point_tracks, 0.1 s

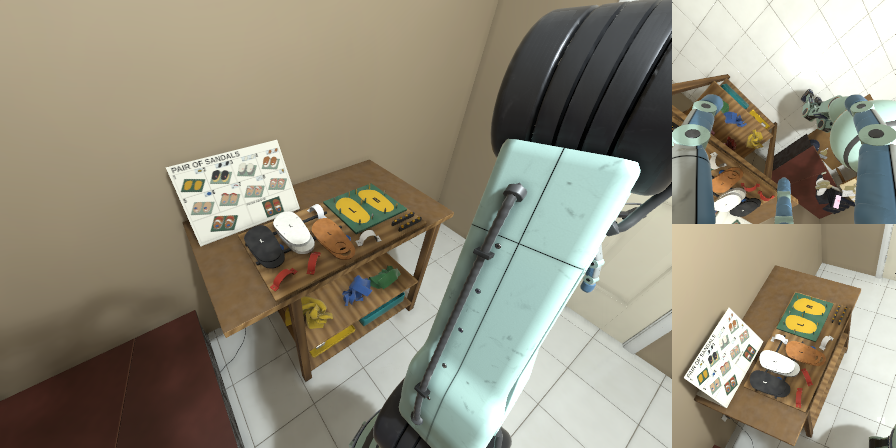R 433 64 564, 0 76 65, -60 52 -61, 142, tips 0 -82 147, 71 41 147, -71 41 147. Base. Camera 737, 0 -76 -65
0: (579.9, 208.0, 0.486)
1: (550.9, 233.0, 0.613)
2: (540.0, 279.8, 0.515)
3: (0.000, -0.082, 0.147)
4: (0.071, 0.041, 0.147)
5: (-0.071, 0.041, 0.147)
base: (0.000, 0.000, 0.000)

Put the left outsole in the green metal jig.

0: (579.7, 207.8, 0.486)
1: (550.7, 232.9, 0.614)
2: (539.9, 279.6, 0.515)
base: (0.009, -0.025, 0.000)
